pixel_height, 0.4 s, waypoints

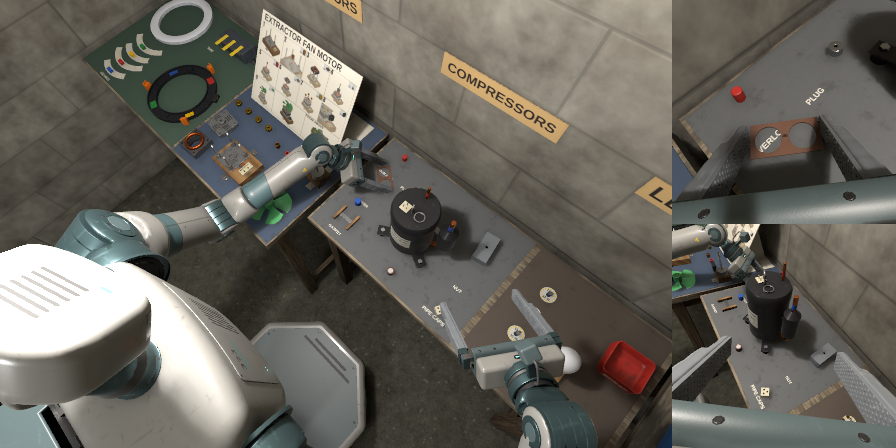R 204 767 154, -13 61 78, 99 0 16, 128. L 50 1051 611, 71 70 6, 8 0 -100, 87. Base. Camera 1068, -9 91 40, 100 10 0

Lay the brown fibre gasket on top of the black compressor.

R480303302501500500500 L384167077500499500490 B499500500
